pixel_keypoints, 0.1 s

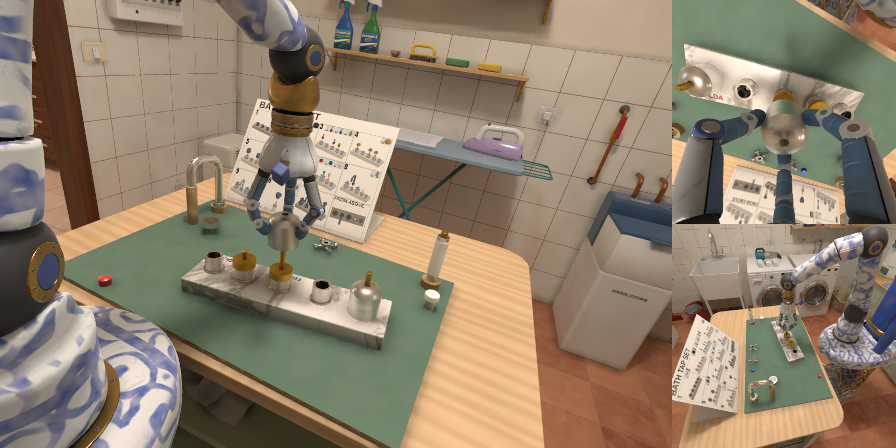R -83 0 600, -13 89 44, -85 -33 42, 46, tips 0 -32 146, 27 16 146, -26 16 146. Base. Camera 440, 13 -89 -44

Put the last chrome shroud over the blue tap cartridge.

R452407513459520517435504507t500510497i487491495m514493495
